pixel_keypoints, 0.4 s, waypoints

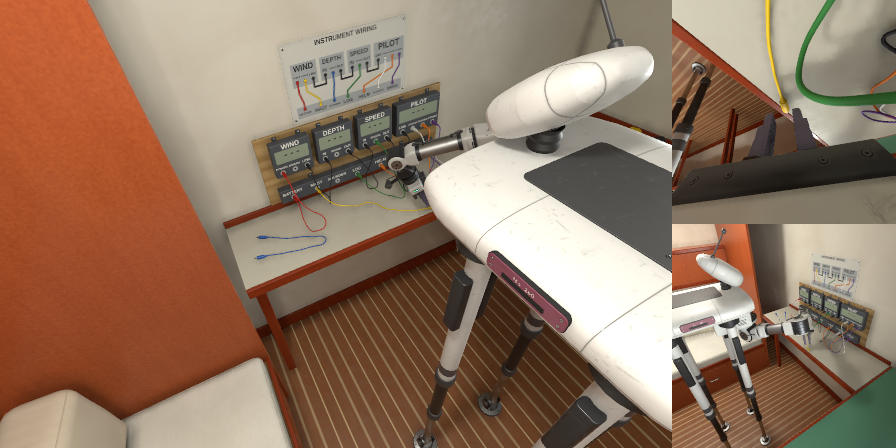R 335 -91 1294, 59 57 57, -5 -68 73, 25. Base. Camera 1705, -11 -72 -68

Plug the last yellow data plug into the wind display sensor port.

R580442521595478520592466519 B500500500
